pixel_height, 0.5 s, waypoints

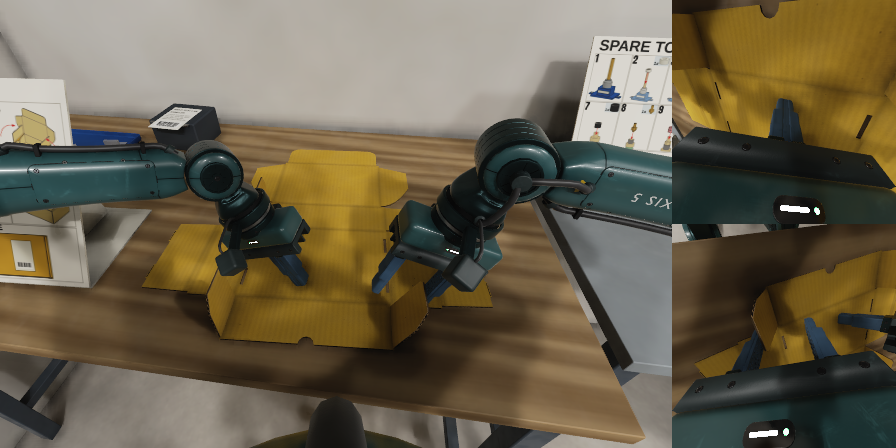R 87 350 262, -35 93 2, -93 -35 7, 56. L -58 400 324, 42 90 -4, -87 42 27, 0. Base. Head 0 42. Camera 415, 0 67 74, 100 0 0

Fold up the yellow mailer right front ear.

R347295040500500498499 L298280005499500500501 B500500500
